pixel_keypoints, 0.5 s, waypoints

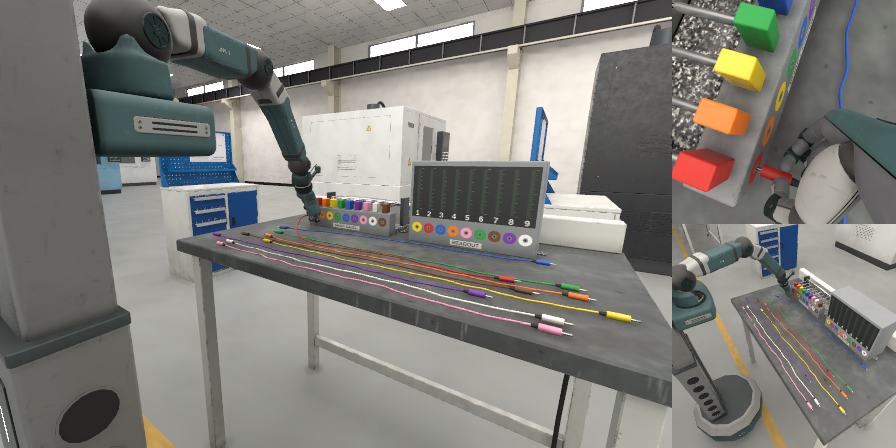R -105 -31 1246, -23 43 88, 51 82 -27, 1, tips 17 35 106, 19 56 108, 7 46 62. Base. Camera 260, 0 -98 -20

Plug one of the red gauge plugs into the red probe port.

R479465503473485502474488504t505524484i505478482m500500501 B500500500
